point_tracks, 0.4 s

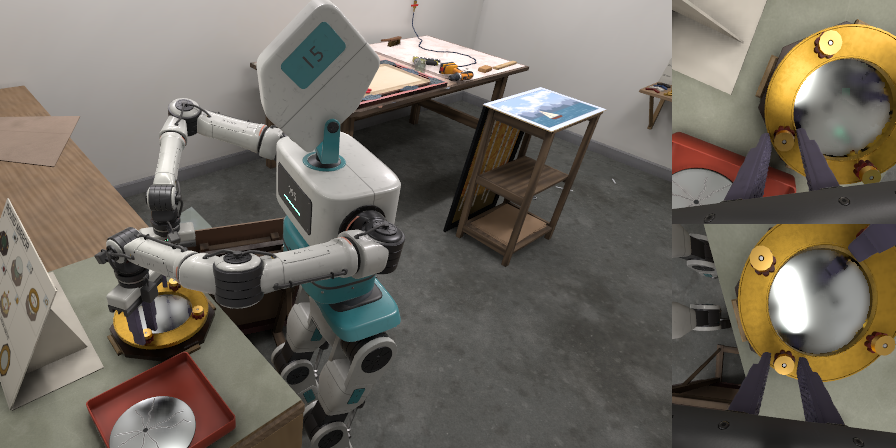R -435 151 1299, -8 83 56, -93 14 -33, 37. L -451 257 1144, -7 82 56, 30 -52 80, 37. Base. Camera 969, 7 -82 -56
0: (168.1, 243.3, 1.232)
1: (184.2, 277.2, 1.309)
2: (162.1, 280.9, 1.290)
10: (136.5, 293.8, 1.076)
11: (151.9, 323.1, 1.166)
12: (137.3, 339.9, 1.121)
base: (0.000, 0.000, 0.000)

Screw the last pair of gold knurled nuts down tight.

0: (167.9, 243.4, 1.232)
1: (178.8, 272.6, 1.322)
2: (167.3, 285.7, 1.276)
10: (137.0, 293.7, 1.077)
11: (141.1, 323.7, 1.163)
12: (149.2, 338.9, 1.126)
